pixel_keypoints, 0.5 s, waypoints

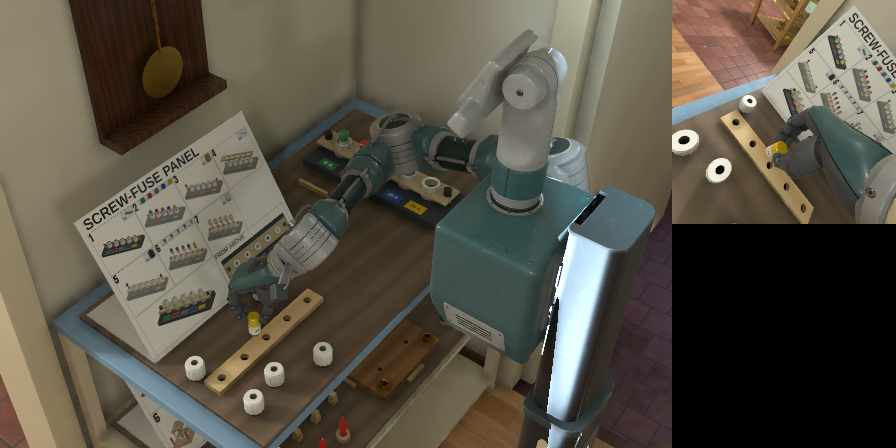R -147 163 1607, 0 75 67, -96 -19 22, 14, tips 15 31 124, 24 61 125, 6 60 125, -10 42 57, -22 42 51. Base. Camera 1309, 0 -74 -67

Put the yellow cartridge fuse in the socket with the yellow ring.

R462493538470565539459566534t501516495i499492498m499492497r500500500l501499501 B500500500
